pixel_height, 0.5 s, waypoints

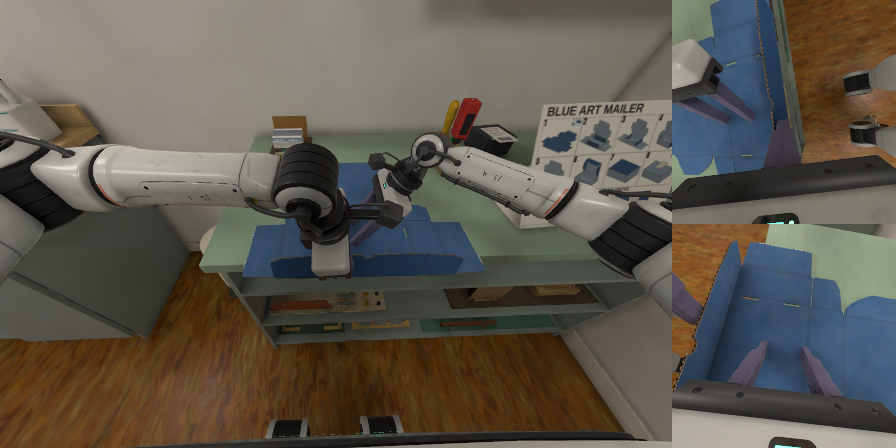R 47 435 384, -51 86 -1, -3 0 100, 62. L 22 386 251, 20 95 24, 2 24 -97, 0. Base. Head -2 47. Camera 454, 0 73 68, 100 0 0

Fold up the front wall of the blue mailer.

R353232009500500500501 L345261061501500500501 B500500500 E500500
